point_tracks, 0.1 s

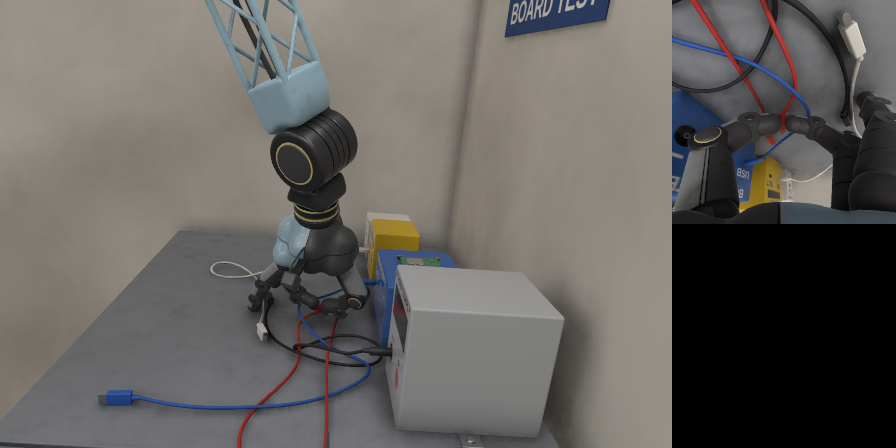R -26 129 797, 0 79 61, -92 -24 31, 3, tips 0 -15 159, 30 98 175, 0 11 161, -30 96 176. Camera 378, 7 -95 -29
0: (316.7, 246.9, 0.724)
1: (325.3, 308.2, 0.793)
2: (311.9, 304.0, 0.800)
3: (0.000, -0.015, 0.159)
4: (0.030, 0.098, 0.175)
5: (0.000, 0.011, 0.161)
6: (-0.030, 0.096, 0.176)

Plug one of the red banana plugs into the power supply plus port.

0: (309.6, 245.9, 0.703)
1: (320.6, 310.3, 0.769)
2: (309.3, 305.9, 0.778)
3: (0.000, -0.002, 0.151)
4: (0.030, 0.094, 0.176)
5: (0.000, -0.009, 0.148)
6: (-0.030, 0.095, 0.176)
